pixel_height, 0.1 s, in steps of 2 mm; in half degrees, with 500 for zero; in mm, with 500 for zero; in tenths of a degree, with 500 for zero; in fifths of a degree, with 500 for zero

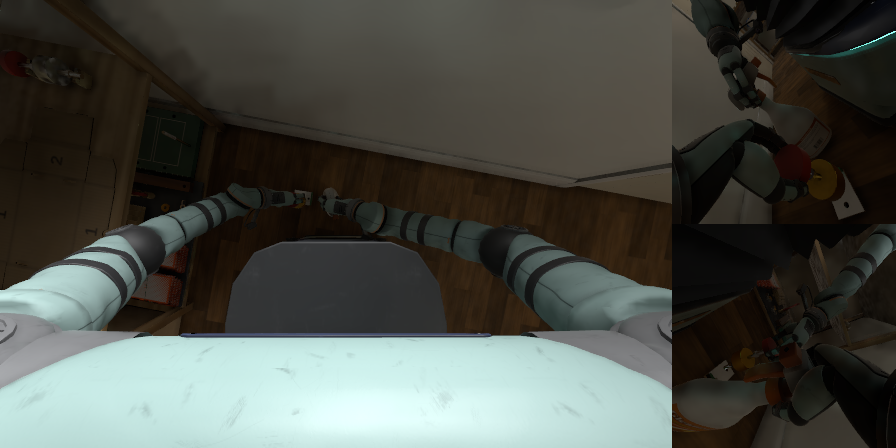R -14 793 62, -14 93 34, -98 -18 10, 22, tips 2 22 103, 17 57 105, 4 56 105. L -147 845 69, 10 99 8, -99 11 -12, 44, tips 13 -11 104, 18 -68 105, 4 -68 106. Base. Head 0 62. Camera 1034, 0 100 -1, 100 0 0

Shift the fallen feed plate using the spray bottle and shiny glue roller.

R331200122500500494485t510530488i500479492m500491496 L291199095500500500485t503462487i499523495m501514497 B500500500
